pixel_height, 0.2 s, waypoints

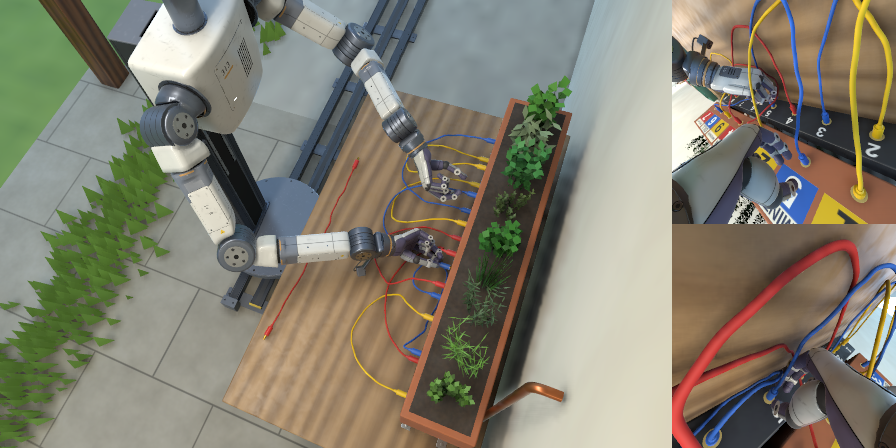R 130 1379 526, 87 16 -47, 32 54 78, 16, tips 15 31 125, 24 62 125, 6 62 125, -10 40 66, -22 39 59. L 196 1253 692, 95 16 -28, 32 -55 77, 27, tips 15 -26 124, 24 -68 125, 6 -68 125, -10 -40 66, -21 -39 59. Base. Camera 1422, -9 90 42, 99 10 0

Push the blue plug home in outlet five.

R435262037500500500501t500501499i500501500m500502500r500500500l500500500 L458183168500500500501t500500500i500500500m500500500r500500500l500500499 B500500500
